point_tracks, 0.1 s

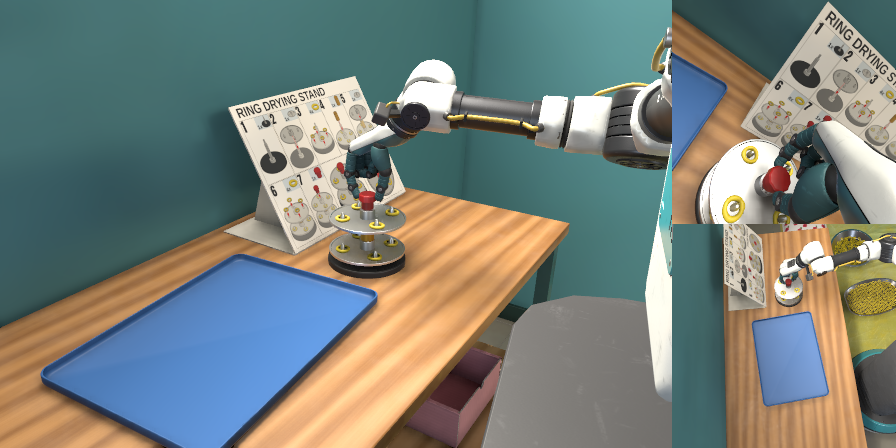R 57 -56 1061, 0 92 39, -76 -26 60, 12, tips 8 29 124, 22 66 125, 6 45 69, -10 41 62, -22 41 55. Base. Camera 502, 0 -92 -39
0: (368.9, 125.4, 1.014)
1: (374.3, 193.8, 1.052)
2: (360.2, 189.7, 1.071)
3: (0.008, 0.029, 0.124)
4: (0.022, 0.066, 0.125)
5: (0.006, 0.045, 0.069)
6: (-0.010, 0.041, 0.062)
7: (-0.022, 0.041, 0.055)
base: (0.000, 0.000, 0.000)

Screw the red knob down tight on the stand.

0: (369.0, 125.4, 1.014)
1: (371.8, 193.0, 1.055)
2: (362.9, 190.5, 1.067)
3: (0.019, 0.038, 0.122)
4: (0.016, 0.058, 0.123)
6: (-0.010, 0.042, 0.061)
7: (-0.021, 0.041, 0.055)
